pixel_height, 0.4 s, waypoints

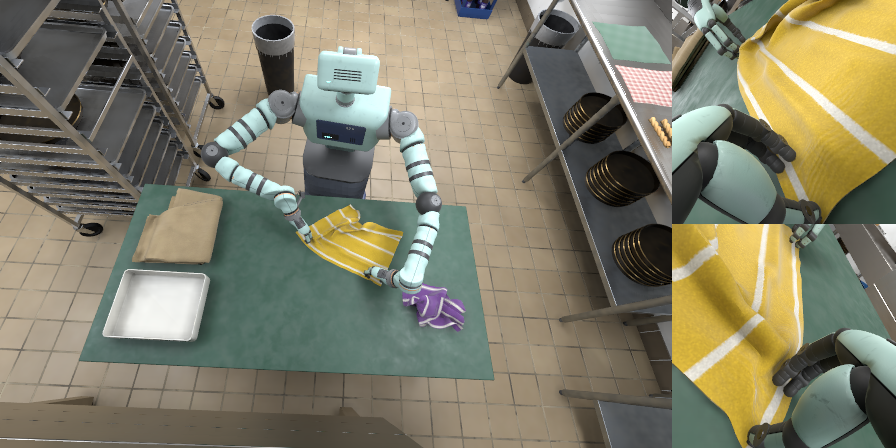R -55 1131 486, 0 100 -1, 61 0 -79, 36, tips 12 15 105, 18 63 105, 3 64 105. L 229 1131 312, 0 100 0, 89 0 -45, 36, tips 12 -15 105, 18 -64 105, 3 -63 105. Base. Camera 1147, 6 90 43, 100 -7 0

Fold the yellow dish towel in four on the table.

R303234011t500500500i500500500m500500500 L374277011t500500500i500500500m500499500 B500500500
